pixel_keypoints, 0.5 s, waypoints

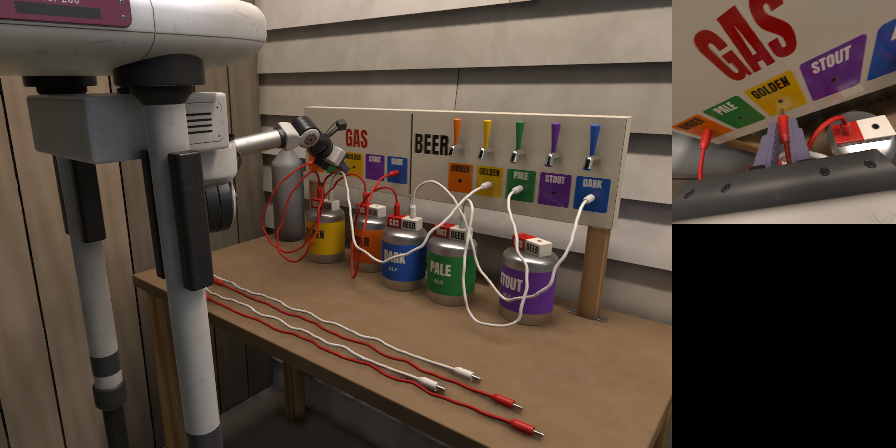R 20 -168 1529, 46 33 83, 73 40 -56, 14. Base. Camera 539, -1 -96 -27

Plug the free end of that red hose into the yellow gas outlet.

R493387511508412508513416513 B500500500
